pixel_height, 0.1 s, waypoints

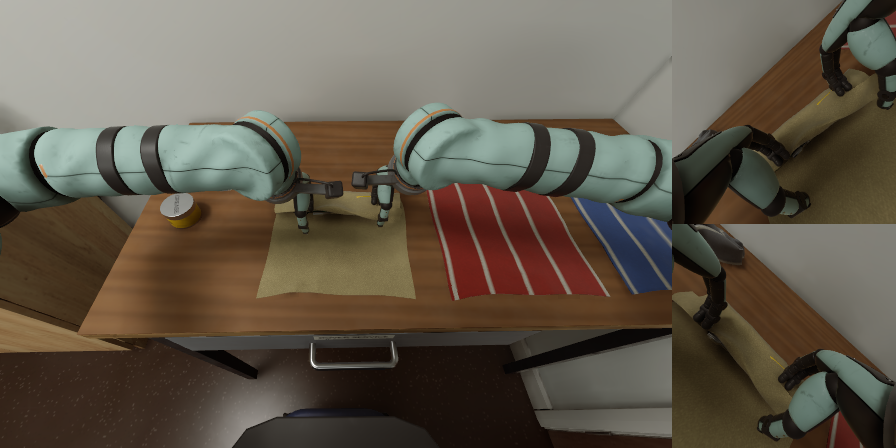R 78 371 302, -11 98 -17, 0 17 98, 44, tips 13 11 105, 18 68 105, 4 68 105. L -52 370 286, 10 98 -17, 0 -17 -99, 44, tips 13 -11 104, 18 -67 105, 3 -68 105. Base. Head 0 39. Camera 525, 0 81 59, 100 0 0

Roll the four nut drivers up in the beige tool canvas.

R378210155499500500499t500500500i500500500m500500500 L305218155499500500499t500500500i500499500m500500501 B501500500 E496499
